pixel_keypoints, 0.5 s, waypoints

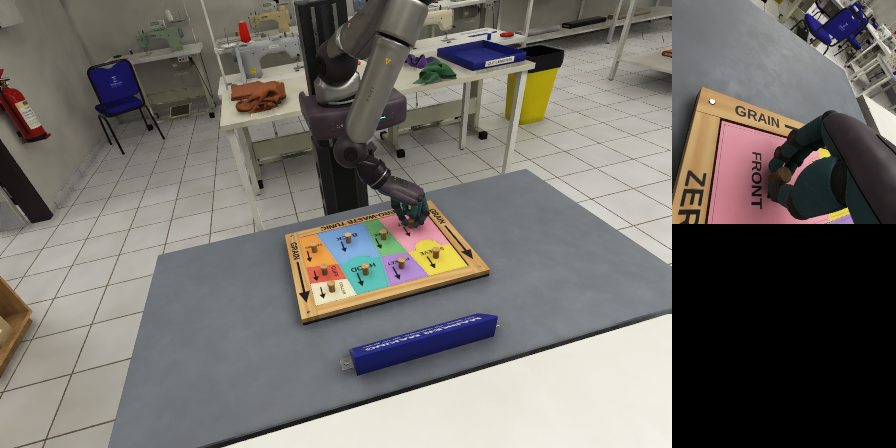R 186 -8 916, 20 83 52, 96 -6 -28, 7, tips 15 35 124, 24 56 125, 6 58 125, -10 43 57, -22 42 52. Base. Camera 1431, -12 -80 -59

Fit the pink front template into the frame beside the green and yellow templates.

R568405472564473476582471470t500486500i500513500m500512500r500500502l500500502
